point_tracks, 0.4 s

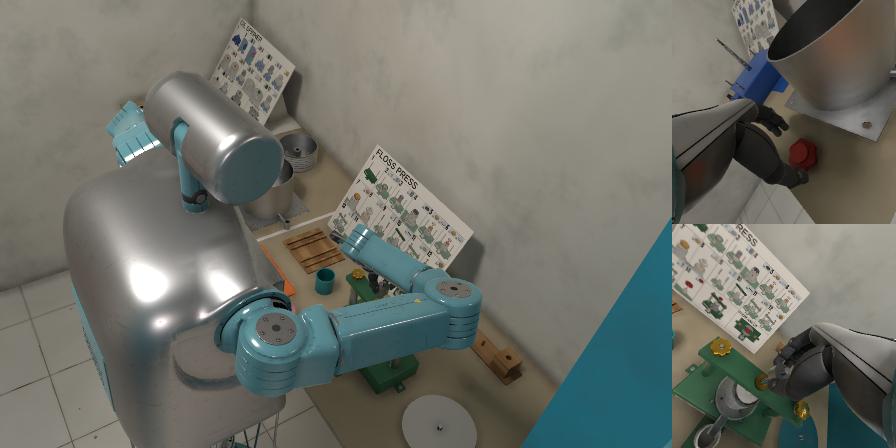R 108 142 1361, -12 72 69, 84 -30 46, 21, tips 15 28 124, 24 62 125, 6 65 125. L -354 -40 1781, -10 72 69, 17 70 -70, 68, tips 15 -5 124, 24 -88 126, 6 -88 125. Base. Camera 1264, 10 -73 -68
0: (391.5, 248.7, 1.279)
1: (374.9, 287.4, 1.352)
2: (389.0, 281.2, 1.370)
3: (0.015, 0.028, 0.124)
4: (0.024, 0.062, 0.125)
5: (0.006, 0.065, 0.125)
10: (216.4, 179.2, 1.698)
11: (218.3, 219.8, 1.750)
12: (217.4, 200.0, 1.812)
13: (0.015, -0.005, 0.124)
14: (0.024, -0.088, 0.126)
15: (0.006, -0.088, 0.125)
base: (0.000, 0.000, 0.000)

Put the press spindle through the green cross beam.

0: (391.2, 250.3, 1.282)
1: (377.2, 287.7, 1.359)
2: (386.2, 283.8, 1.371)
3: (0.016, 0.048, 0.118)
4: (0.022, 0.053, 0.123)
5: (0.006, 0.055, 0.121)
10: (216.4, 179.2, 1.698)
11: (218.3, 219.8, 1.750)
12: (217.4, 200.0, 1.811)
13: (0.016, -0.005, 0.124)
15: (0.006, -0.089, 0.125)
